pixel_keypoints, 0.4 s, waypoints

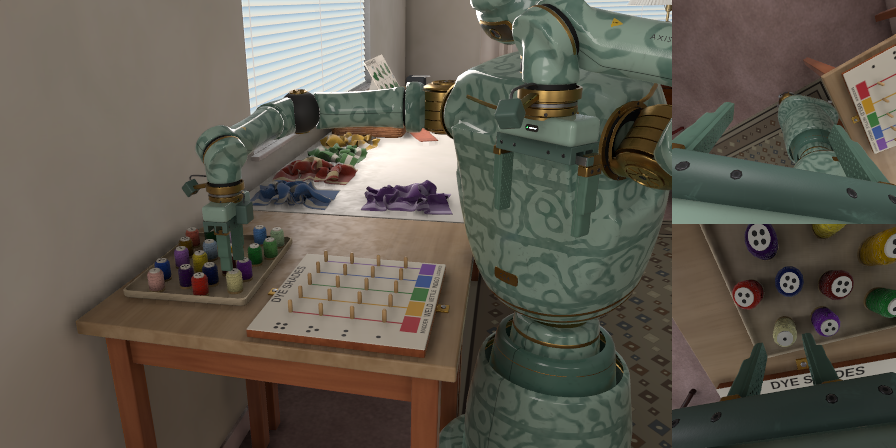R -197 66 1144, 4 94 33, 27 -33 90, 42. L 249 -15 735, 3 94 35, -51 -28 81, 110. Base. Camera 524, -3 -94 -35

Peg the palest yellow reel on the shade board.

R392492513391589514404569513 L708334501
